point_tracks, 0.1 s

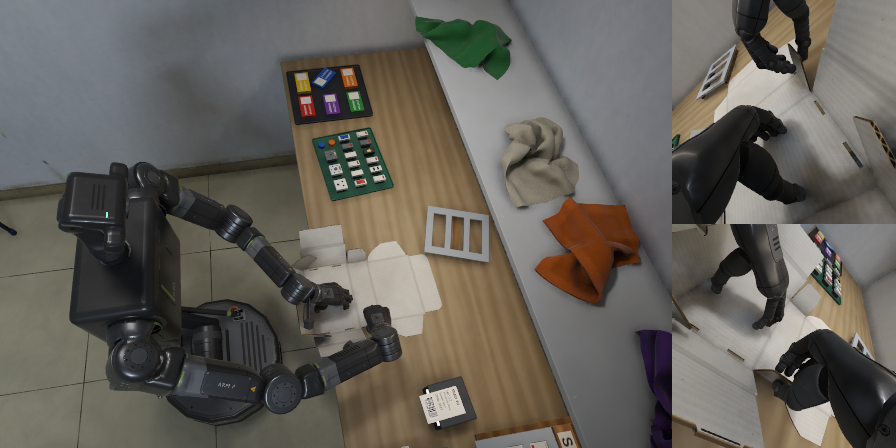R 111 317 1395, 6 45 89, -19 -87 45, 10, tips 16 37 123, 21 60 124, 4 64 125, -13 64 122, -28 66 109. L -12 275 1460, -2 47 88, -98 16 -11, 79, tips 13 2 124, 21 -89 126, 3 -94 125, -13 -95 122, -28 -96 107. Base. Camera 2234, 3 -47 -88
0: (371.0, 313.9, 1.288)
1: (371.5, 329.0, 1.388)
2: (369.3, 319.6, 1.402)
3: (0.016, 0.037, 0.123)
4: (0.021, 0.060, 0.124)
5: (0.004, 0.064, 0.125)
6: (-0.013, 0.064, 0.122)
7: (-0.028, 0.066, 0.109)
10: (331.7, 295.1, 1.354)
11: (316.3, 309.8, 1.455)
12: (346.1, 304.4, 1.465)
13: (0.013, 0.002, 0.124)
14: (0.021, -0.089, 0.126)
15: (0.003, -0.094, 0.125)
16: (-0.013, -0.095, 0.122)
17: (-0.028, -0.096, 0.107)
base: (0.000, 0.000, 0.000)

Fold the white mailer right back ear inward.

0: (371.3, 314.0, 1.288)
1: (372.0, 330.2, 1.386)
2: (369.3, 318.7, 1.403)
3: (0.015, 0.031, 0.124)
4: (0.021, 0.063, 0.125)
5: (0.004, 0.063, 0.125)
10: (330.9, 296.3, 1.364)
11: (318.2, 310.2, 1.466)
12: (342.9, 305.6, 1.475)
13: (0.016, -0.007, 0.125)
14: (0.021, -0.091, 0.126)
15: (0.004, -0.092, 0.125)
